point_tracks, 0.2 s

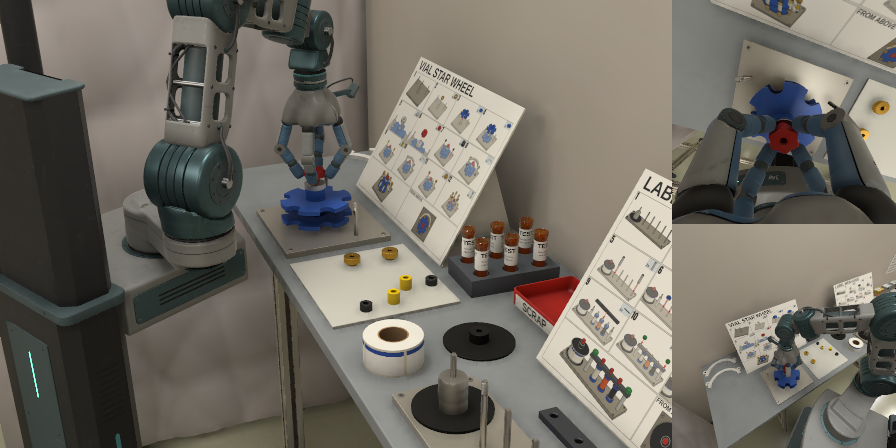R -40 -101 1657, 3 91 40, -14 40 -90, 37, tips 0 -28 156, 28 0 157, 0 28 157, -28 0 157. Base. Camera 687, -4 -92 -40
0: (310.5, 106.6, 1.609)
1: (315.9, 163.6, 1.683)
2: (310.9, 174.4, 1.631)
3: (0.000, -0.028, 0.156)
4: (0.028, 0.000, 0.157)
5: (0.000, 0.028, 0.157)
6: (-0.028, 0.000, 0.157)
base: (0.000, 0.000, 0.000)

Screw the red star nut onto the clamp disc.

0: (311.1, 106.8, 1.609)
1: (311.8, 163.3, 1.687)
2: (316.2, 175.0, 1.628)
3: (0.000, -0.032, 0.156)
4: (0.033, 0.000, 0.157)
5: (0.000, 0.033, 0.157)
6: (-0.032, 0.000, 0.157)
